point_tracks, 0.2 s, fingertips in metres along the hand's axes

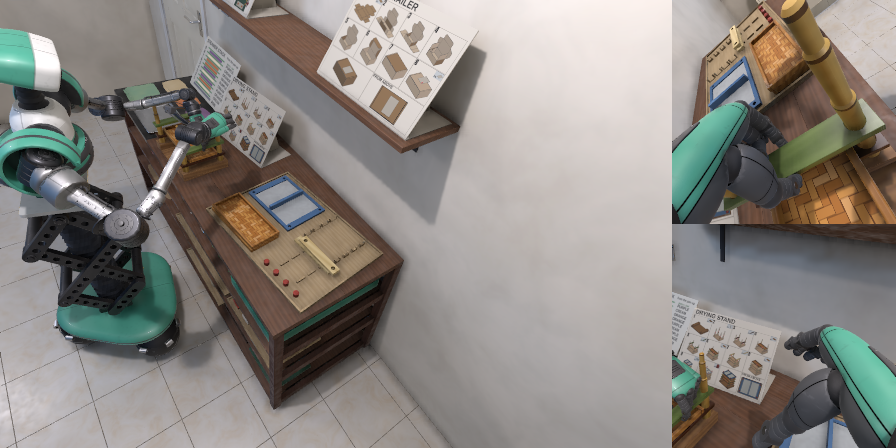R -440 -346 1358, -25 5 97, 67 -71 21, 96, tips 15 -12 123, 21 106 124, 4 106 125, -13 107 122, -28 104 102. L -603 -347 1676, -15 69 71, -65 -60 45, 19, tips 15 -23 124, 15 -69 125, 7 -45 63, -10 -43 55, -22 -42 51. Base. Camera 1191, 12 -68 -72
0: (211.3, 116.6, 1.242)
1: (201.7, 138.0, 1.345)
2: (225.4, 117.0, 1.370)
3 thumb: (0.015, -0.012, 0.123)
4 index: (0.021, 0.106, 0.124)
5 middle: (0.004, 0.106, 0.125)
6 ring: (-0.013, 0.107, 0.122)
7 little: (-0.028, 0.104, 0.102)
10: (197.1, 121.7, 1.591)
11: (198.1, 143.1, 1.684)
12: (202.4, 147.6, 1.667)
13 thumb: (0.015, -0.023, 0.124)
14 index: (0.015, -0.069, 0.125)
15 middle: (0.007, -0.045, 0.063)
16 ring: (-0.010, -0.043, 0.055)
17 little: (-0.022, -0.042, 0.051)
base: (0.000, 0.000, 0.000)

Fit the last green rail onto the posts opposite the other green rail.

0: (211.4, 116.6, 1.242)
1: (201.7, 138.0, 1.345)
2: (225.4, 117.1, 1.370)
10: (197.1, 121.6, 1.590)
11: (198.9, 143.9, 1.681)
12: (201.5, 146.6, 1.670)
13 thumb: (0.015, -0.029, 0.123)
14 index: (0.016, -0.063, 0.124)
